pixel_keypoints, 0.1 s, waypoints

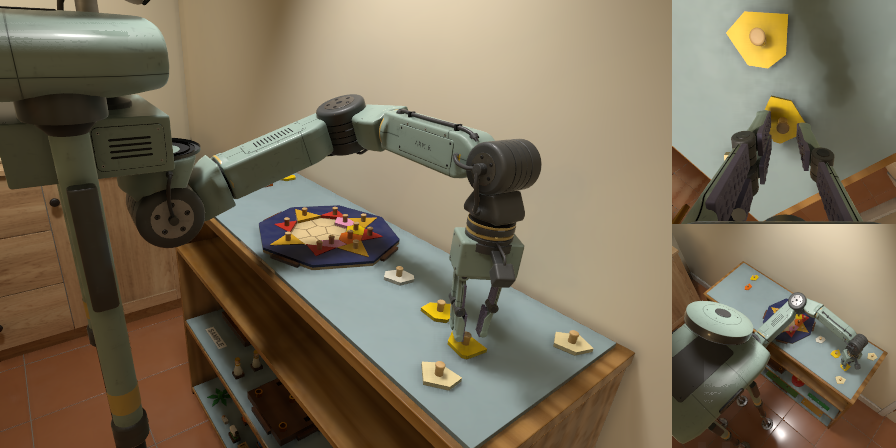R 203 150 673, -5 91 41, 100 5 1, 26. Base. Camera 457, 5 -91 -41

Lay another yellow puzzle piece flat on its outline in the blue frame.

R646552507616653506646656507 B500500500
